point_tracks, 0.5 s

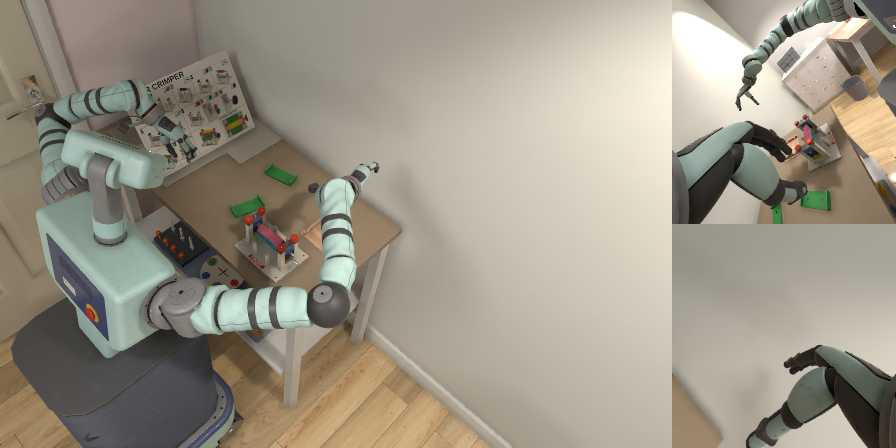R 72 -106 1442, 19 25 95, 54 -83 11, 81, tips 13 -10 103, 18 89 104, 3 90 105. L -424 -188 1493, 11 67 73, -92 -21 33, 36, tips 13 -15 104, 20 -64 106, 6 -63 105. Base. Camera 1363, 9 -62 -78
0: (355.0, 167.3, 1.328)
1: (352.0, 198.7, 1.436)
2: (372.1, 167.5, 1.448)
3: (0.013, -0.010, 0.103)
4: (0.018, 0.089, 0.104)
5: (0.003, 0.090, 0.105)
10: (166.8, 119.5, 1.405)
11: (172.9, 153.2, 1.502)
12: (189.6, 156.6, 1.484)
13: (0.013, -0.015, 0.104)
14: (0.020, -0.064, 0.106)
15: (0.006, -0.063, 0.105)
base: (0.000, 0.000, 0.000)

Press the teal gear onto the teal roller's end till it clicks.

0: (355.2, 167.2, 1.329)
1: (352.1, 198.7, 1.437)
2: (372.2, 167.5, 1.448)
10: (137.6, 86.5, 1.404)
11: (150.6, 123.2, 1.500)
12: (168.7, 120.4, 1.488)
15: (0.006, -0.064, 0.105)
